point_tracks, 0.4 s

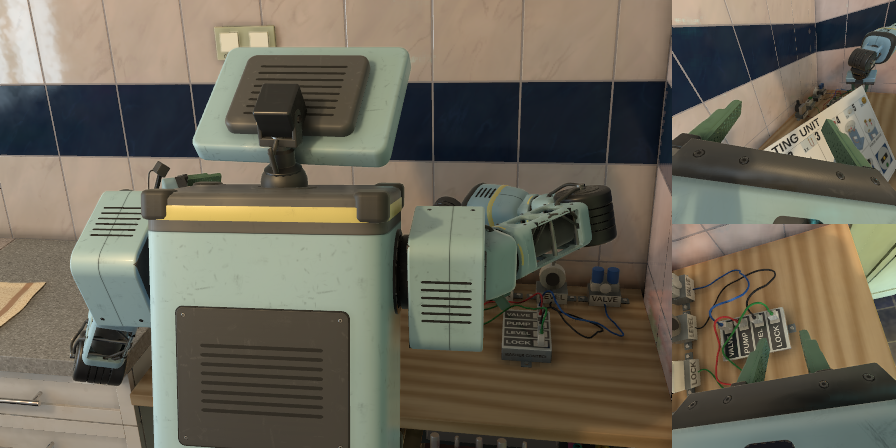R 343 150 1652, 61 77 19, -21 39 -90, 42. L -241 -59 1729, 91 -14 38, 37 68 -63, 110. Base. Camera 956, -6 -92 -39
0: (468.4, 251.7, 1.629)
1: (502.7, 289.2, 1.680)
2: (502.0, 303.5, 1.624)
10: (167.0, 202.8, 1.683)
11: (231.4, 215.8, 1.688)
12: (214.0, 175.8, 1.770)
base: (0.000, 0.000, 0.000)

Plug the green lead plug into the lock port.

done
